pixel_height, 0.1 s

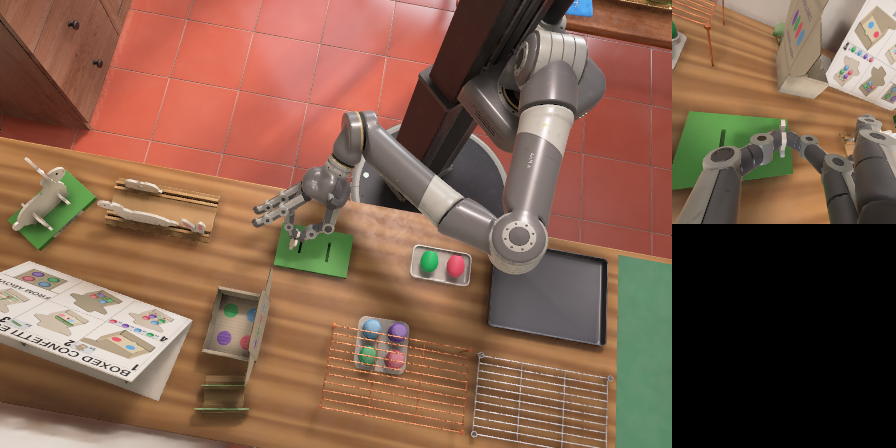R -14 1221 350, -46 63 -63, -89 -36 29, 0, tips 0 -13 174, 30 103 174, 0 9 177, -30 103 174. Base. Camera 1315, 6 96 29, 100 -6 0

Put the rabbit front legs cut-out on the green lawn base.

R303235085502488500500t500526485i500506496m500457471r500506496 B500500500
